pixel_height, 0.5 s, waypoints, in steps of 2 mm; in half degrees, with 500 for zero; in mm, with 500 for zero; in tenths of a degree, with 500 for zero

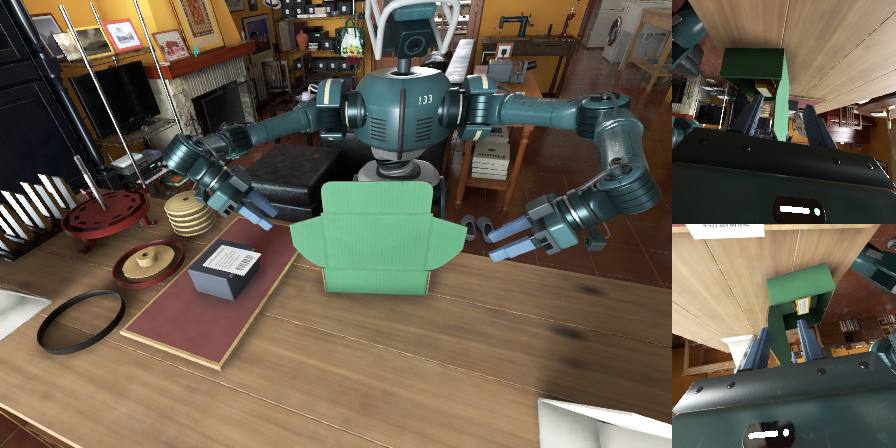R -171 403 587, 68 73 -5, 10 -3 99, 38. L 279 421 482, -72 66 21, -35 -8 -93, 56. Base. Camera 1450, -4 59 81, 100 6 0

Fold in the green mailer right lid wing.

R272226523499501489500 L497252517517473516500 B500500500
